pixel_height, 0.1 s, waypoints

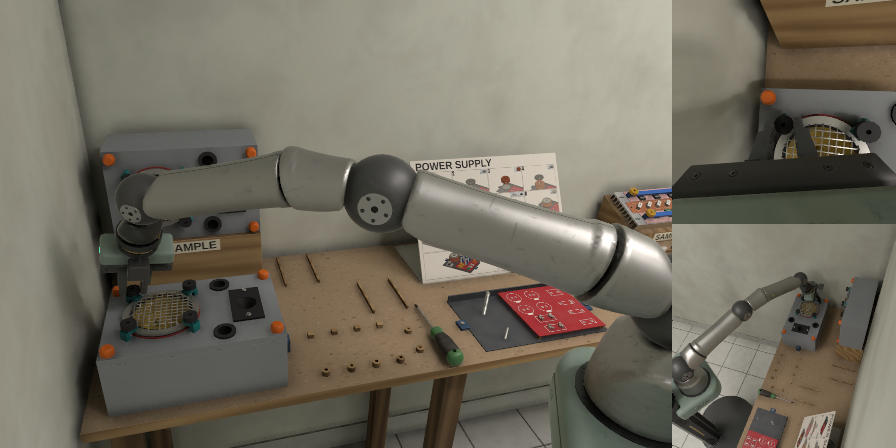R -343 513 745, -30 91 29, 90 17 40, 24. Base. Camera 670, 2 45 89, 100 -4 0

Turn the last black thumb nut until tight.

R133286158501499500498 B500500500
